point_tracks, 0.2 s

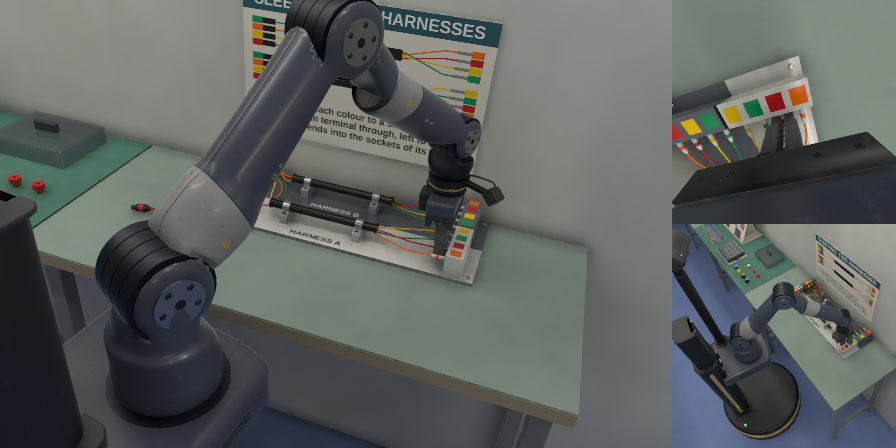R 190 42 1134, -1 84 54, -35 50 -79, 5. Base. Camera 691, 6 -83 -55
0: (446.5, 188.3, 1.069)
1: (441.1, 242.2, 1.144)
2: (438.0, 249.7, 1.124)
base: (0.000, 0.000, 0.000)

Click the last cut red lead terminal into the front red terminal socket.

0: (445.8, 188.5, 1.069)
1: (441.1, 241.1, 1.148)
2: (436.8, 251.4, 1.120)
